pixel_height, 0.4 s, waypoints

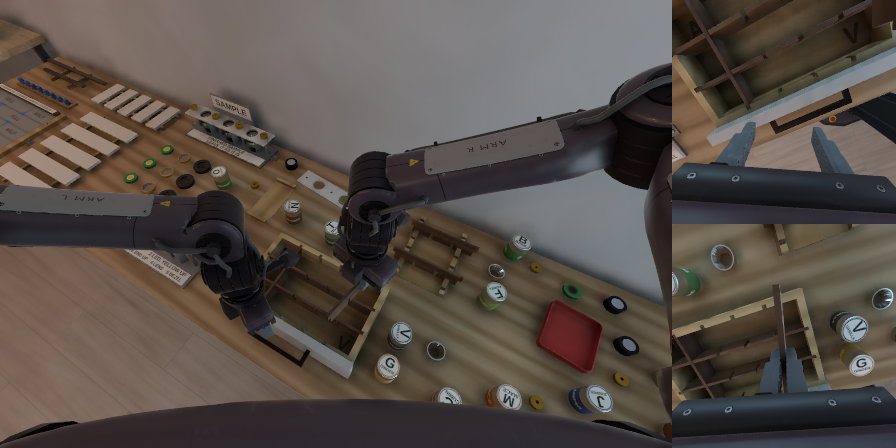R 51 596 272, 0 100 0, 74 0 -67, 5. L -149 615 209, 0 100 0, 50 0 -86, 66. Base. Head 0 55. Camera 748, 0 82 57, 100 0 0

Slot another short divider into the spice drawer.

R347290130500477500495 L259314132500500500500 B500500500 E500499
